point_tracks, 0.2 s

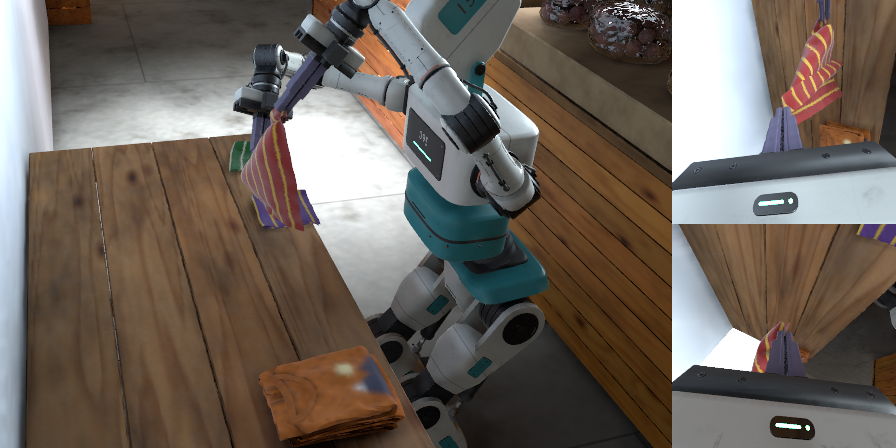R -176 -133 1742, -9 98 -21, 87 17 46, 2. L -99 -222 1470, -63 74 24, 71 42 56, 2. Base. Camera 1864, 6 -84 -53
0: (261.9, 113.2, 1.767)
1: (251.8, 162.8, 1.737)
2: (260.8, 164.8, 1.747)
10: (321.9, 55.0, 1.441)
11: (286.9, 108.4, 1.476)
12: (278.1, 102.5, 1.463)
base: (0.000, 0.000, 0.000)

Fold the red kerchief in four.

0: (262.0, 113.6, 1.767)
1: (246.1, 161.9, 1.731)
2: (266.6, 166.5, 1.754)
10: (322.0, 55.2, 1.441)
11: (287.1, 108.6, 1.476)
12: (277.9, 102.4, 1.463)
